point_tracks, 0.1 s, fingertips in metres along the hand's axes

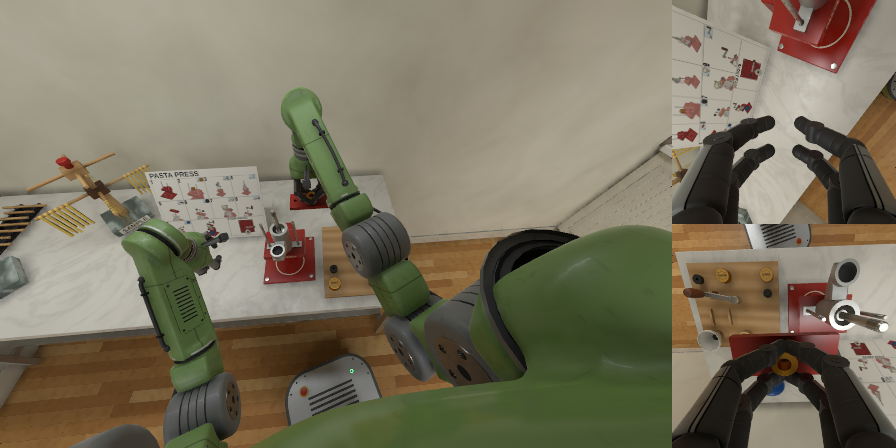R -72 -84 663, 0 58 81, -100 6 -5, 0, tips 19 -3 146, 18 6 147, -18 6 146, -18 -5 147. L -367 87 649, -17 19 97, 39 91 -12, 21, tips 18 19 147, 18 -18 146, -18 -18 146, -18 18 146. Base. Camera 836, 0 -59 -81
0: (306.5, 162.1, 0.565)
1: (314.0, 194.5, 0.663)
2: (307.3, 194.9, 0.662)
3 thumb: (0.019, -0.003, 0.146)
4 index: (0.018, 0.006, 0.147)
5 middle: (-0.018, 0.006, 0.146)
6 ring: (-0.018, -0.005, 0.147)
10: (189.5, 249.8, 0.533)
11: (210.8, 259.5, 0.647)
12: (206.2, 246.5, 0.652)
13 thumb: (0.018, 0.019, 0.147)
14 index: (0.018, -0.018, 0.146)
15 middle: (-0.018, -0.018, 0.146)
16 ring: (-0.018, 0.018, 0.146)
base: (0.000, 0.000, 0.000)

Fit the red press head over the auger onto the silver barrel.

0: (286.0, 150.9, 0.535)
1: (296.8, 186.5, 0.633)
2: (289.7, 186.9, 0.632)
3 thumb: (0.018, 0.005, 0.142)
4 index: (0.018, -0.009, 0.139)
5 middle: (-0.018, -0.008, 0.139)
6 ring: (-0.018, 0.011, 0.139)
10: (189.3, 249.9, 0.533)
11: (210.7, 259.7, 0.647)
12: (206.1, 246.5, 0.652)
13 thumb: (0.018, 0.018, 0.147)
